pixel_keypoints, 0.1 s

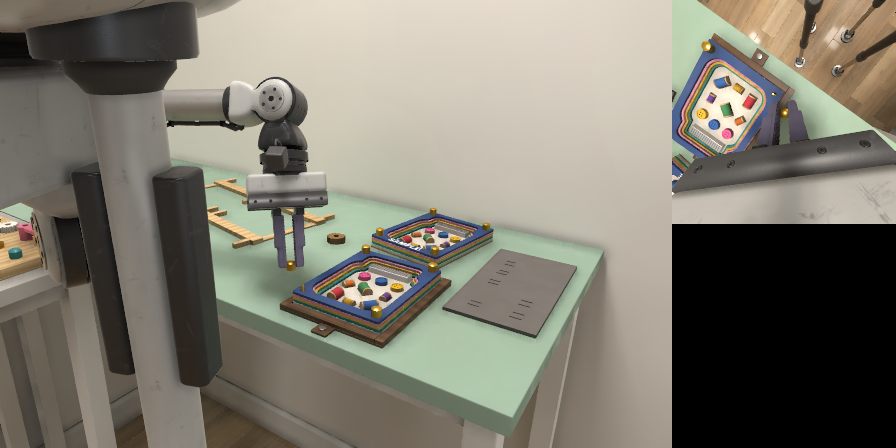R -65 50 744, 7 100 -4, -98 6 -21, 13. Base. Camera 371, 1 -94 -35

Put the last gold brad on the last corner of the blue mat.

R460434475474560473455563475 B500500500
